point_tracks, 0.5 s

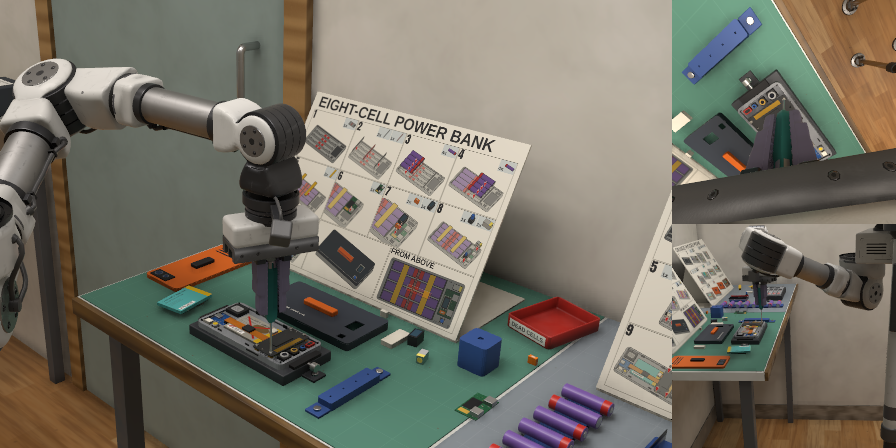R -84 101 1096, -3 92 38, -91 14 -40, 14. Base. Camera 1466, 3 -92 -38
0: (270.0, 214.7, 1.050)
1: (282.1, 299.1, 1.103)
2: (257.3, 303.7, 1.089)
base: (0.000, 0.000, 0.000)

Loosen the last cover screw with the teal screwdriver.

0: (270.0, 211.4, 1.048)
1: (275.3, 301.0, 1.088)
2: (264.3, 295.9, 1.100)
